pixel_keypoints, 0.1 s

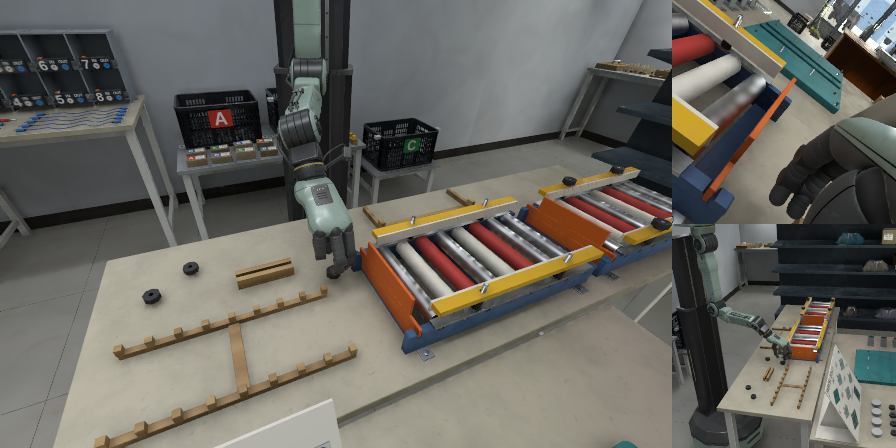R -5 67 630, 0 83 56, 39 51 -77, 41, tips 19 26 148, 31 86 150, 8 86 150, -13 49 79. Base. Camera 487, 2 -81 -59

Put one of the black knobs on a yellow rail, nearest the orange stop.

R496479511491538509502565509t500499500i500500500m500500500r500500499 B500500500
